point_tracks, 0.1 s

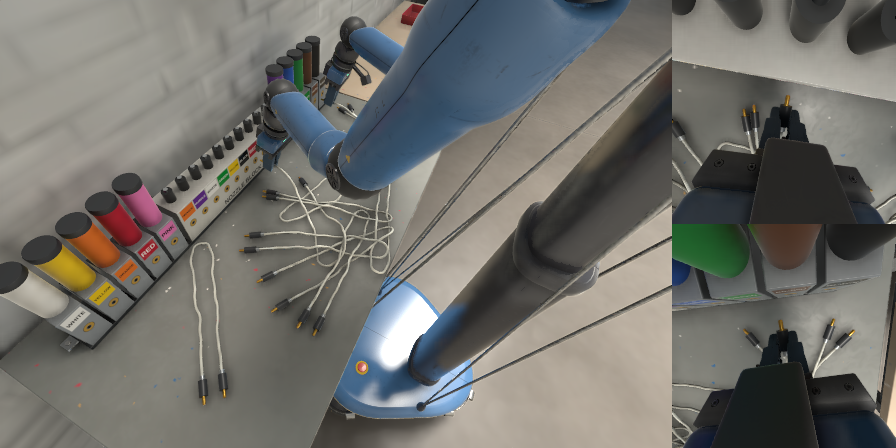R -19 -412 1031, -30 49 81, 38 -72 58, 14. L -182 -169 864, -29 48 83, 44 -70 56, 14. Base. Camera 1507, 5 -60 -80
0: (340.6, 65.9, 0.933)
1: (327.1, 101.3, 1.021)
2: (331.1, 96.2, 1.041)
10: (275.2, 130.7, 0.765)
11: (273.0, 158.5, 0.874)
12: (266.1, 165.8, 0.854)
base: (0.000, 0.000, 0.000)

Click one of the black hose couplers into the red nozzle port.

0: (337.7, 68.9, 0.958)
1: (325.7, 101.6, 1.052)
2: (328.3, 98.8, 1.063)
10: (274.2, 132.5, 0.769)
11: (270.7, 161.3, 0.874)
12: (266.6, 165.6, 0.863)
